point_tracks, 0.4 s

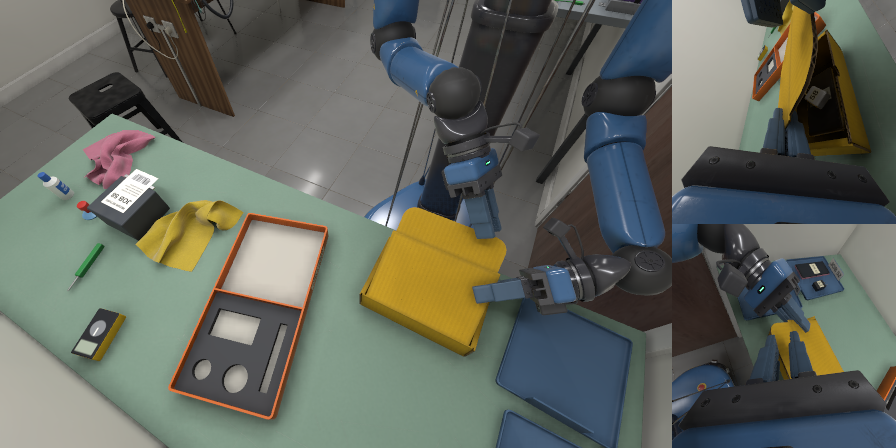R 254 6 528, 33 92 20, -68 38 -63, 19. L 251 120 544, -92 23 33, 35 6 94, 7. Base. Camera 650, -6 -53 -85
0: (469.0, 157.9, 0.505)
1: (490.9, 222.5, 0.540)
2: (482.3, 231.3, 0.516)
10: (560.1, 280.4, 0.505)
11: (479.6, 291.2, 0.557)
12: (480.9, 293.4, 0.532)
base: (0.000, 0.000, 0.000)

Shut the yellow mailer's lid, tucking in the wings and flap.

0: (472.0, 171.3, 0.539)
1: (492.6, 231.2, 0.574)
2: (484.6, 239.8, 0.550)
10: (559.6, 280.3, 0.505)
11: (479.3, 291.1, 0.554)
12: (480.3, 292.8, 0.535)
